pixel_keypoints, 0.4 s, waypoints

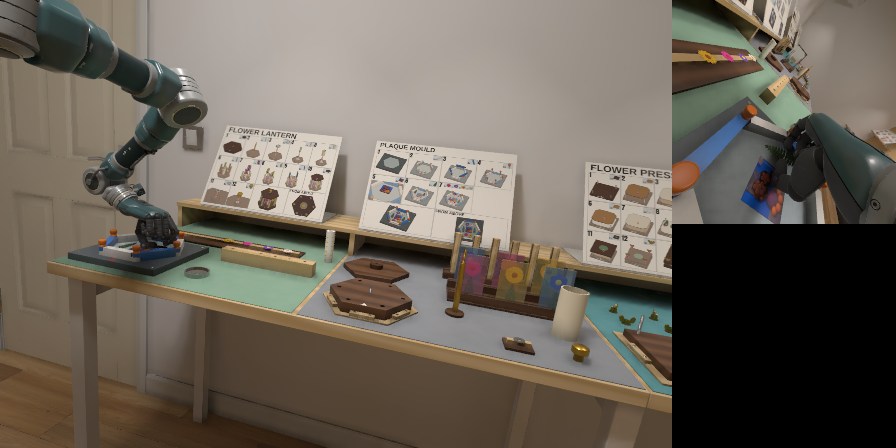R -442 63 986, 17 98 3, 97 -17 -16, 8, tips 18 30 106, 18 63 108, 6 44 68, -10 41 60, -22 40 54. Base. Camera 334, 10 -97 -20

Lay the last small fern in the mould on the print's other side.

R316465500318537500332533499t500499500i500502500m500500500r500500500l500499501 B500500500
